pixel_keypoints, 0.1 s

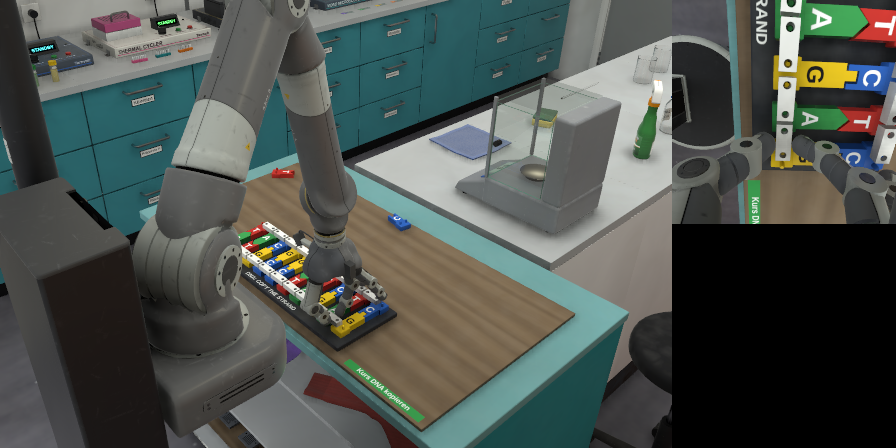R -7 178 1387, 3 84 54, 75 -37 54, 16, tips 0 -21 176, 30 111 167, 0 18 178, -30 109 169. Base. Camera 945, 0 -85 -53

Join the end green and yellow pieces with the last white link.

R494552497488630495503617498t500498500i500510492m500502500r500512491 B500500500
